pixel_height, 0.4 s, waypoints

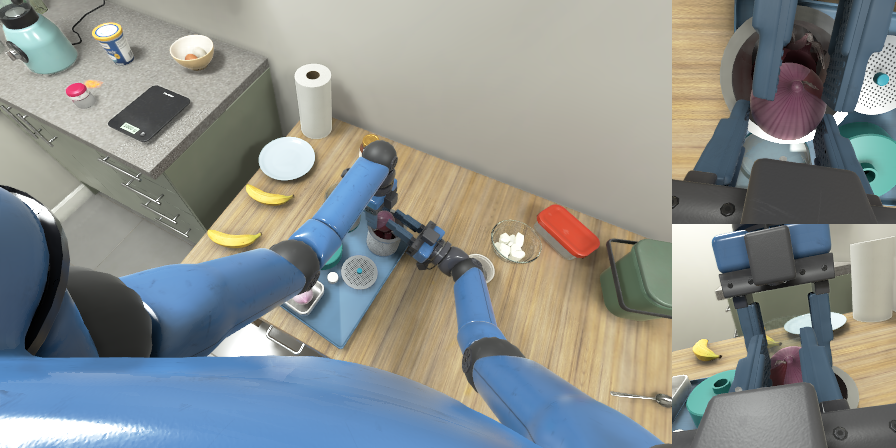R 156 749 438, -78 -13 61, 62 -1 79, 27. L 118 781 470, 10 99 -7, -62 0 -79, 55. Base. Camera 917, 0 87 49, 100 0 0

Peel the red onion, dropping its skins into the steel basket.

R394219168500500500473 L378214137499500499491 B500501500
